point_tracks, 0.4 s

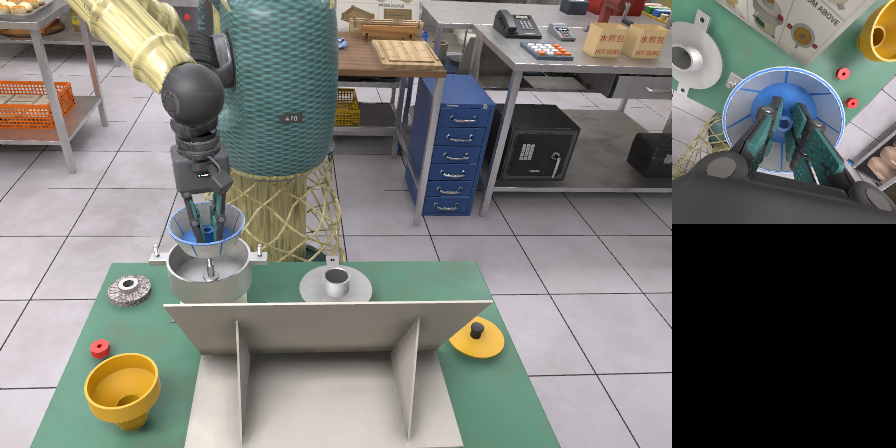R -213 8 869, -5 82 57, -94 15 -31, 15. Camera 728, 5 -82 -57
0: (199.7, 163.9, 0.801)
1: (217.3, 226.1, 0.875)
2: (195.6, 229.4, 0.864)

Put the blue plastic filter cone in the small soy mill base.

0: (199.3, 166.0, 0.809)
1: (212.1, 228.2, 0.881)
2: (200.0, 230.1, 0.874)
